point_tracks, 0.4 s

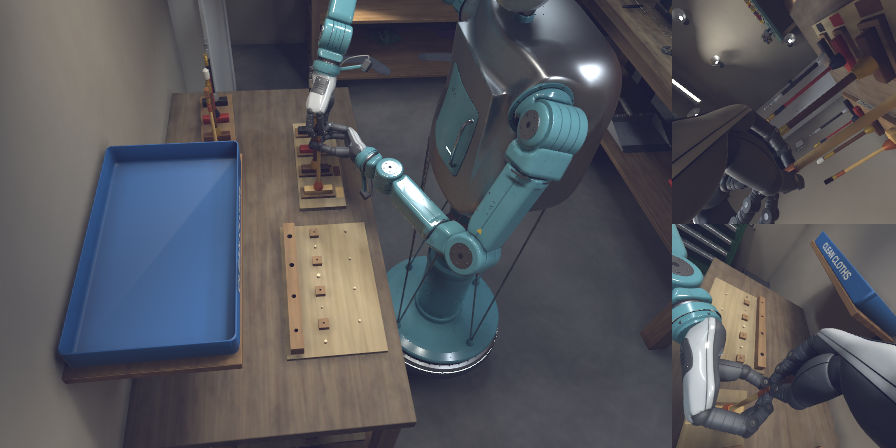R -38 -235 1303, -3 63 78, -42 69 -58, 0, tips 16 41 124, 23 51 124, 6 62 125. L -49 -221 1345, -99 -15 7, -16 82 -54, 2, tips 13 -23 126, 20 -39 112, 5 -41 110. Base. Camera 1104, 4 -63 -77
0: (320.0, 88.9, 1.210)
1: (321.4, 126.4, 1.309)
2: (317.8, 131.2, 1.297)
3: (0.016, 0.041, 0.124)
4: (0.023, 0.051, 0.124)
5: (0.006, 0.062, 0.125)
10: (362.0, 143.4, 1.337)
11: (315.1, 140.1, 1.339)
12: (316.6, 134.0, 1.351)
13: (0.013, -0.023, 0.126)
14: (0.020, -0.039, 0.112)
15: (0.005, -0.041, 0.110)
base: (0.000, 0.000, 0.000)

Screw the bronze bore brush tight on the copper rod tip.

0: (319.0, 88.6, 1.210)
1: (321.6, 127.3, 1.307)
2: (314.8, 129.9, 1.299)
3: (0.015, 0.054, 0.119)
4: (0.022, 0.048, 0.123)
5: (0.006, 0.051, 0.120)
10: (363.0, 143.2, 1.337)
11: (316.1, 139.8, 1.340)
12: (317.5, 134.1, 1.351)
13: (0.016, -0.044, 0.121)
14: (0.019, -0.031, 0.106)
15: (0.007, -0.034, 0.104)
